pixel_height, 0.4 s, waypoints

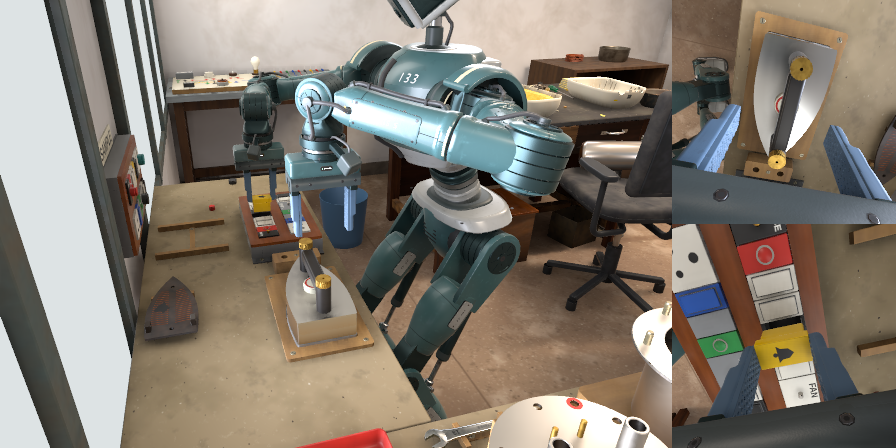R -180 463 1082, -2 100 0, -96 -2 -27, 44. L -22 365 726, 0 100 0, -96 0 -26, 75. Base. Camera 560, 0 45 89, 100 0 0

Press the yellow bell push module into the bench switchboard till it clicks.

R260197089500499500492 L323224195 B500500500
